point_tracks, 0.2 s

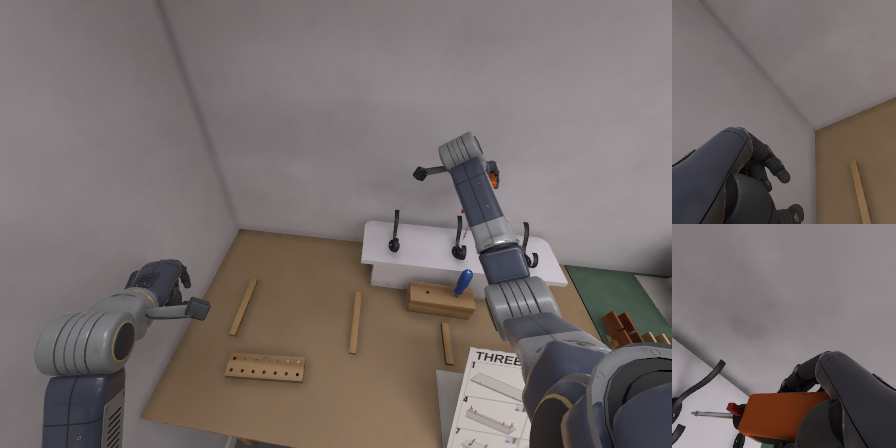R 376 -69 752, 50 71 50, 33 -69 64, 35, tips 2 20 123, 21 69 125, 4 71 125, -13 62 120, -28 67 109. L -293 135 556, -5 50 87, 20 86 -48, 13, tips 15 -27 124, 15 -67 126, 6 -43 74, -10 -41 66, -22 -39 60. Base. Camera 1707, 0 -70 -71
0: (465.5, 159.5, 0.692)
1: (477.6, 203.5, 0.735)
2: (477.8, 190.4, 0.770)
3: (0.002, 0.020, 0.123)
4: (0.021, 0.069, 0.125)
5: (0.004, 0.071, 0.125)
6: (-0.013, 0.062, 0.120)
7: (-0.028, 0.067, 0.109)
10: (153.7, 271.1, 0.452)
11: (184.0, 301.1, 0.548)
12: (185.0, 284.3, 0.564)
13: (0.015, -0.027, 0.124)
14: (0.015, -0.067, 0.126)
15: (0.006, -0.043, 0.074)
16: (-0.010, -0.041, 0.066)
17: (-0.022, -0.039, 0.060)
base: (0.000, 0.000, 0.000)

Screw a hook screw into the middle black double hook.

0: (464.3, 168.1, 0.705)
1: (474.9, 208.9, 0.755)
2: (474.8, 199.3, 0.781)
3: (0.014, 0.058, 0.111)
4: (0.020, 0.048, 0.117)
5: (0.005, 0.058, 0.121)
6: (-0.013, 0.061, 0.120)
10: (153.6, 271.2, 0.451)
11: (183.9, 301.2, 0.547)
12: (184.9, 284.4, 0.563)
13: (0.015, -0.026, 0.124)
14: (0.015, -0.066, 0.125)
15: (0.006, -0.044, 0.074)
17: (-0.021, -0.039, 0.060)
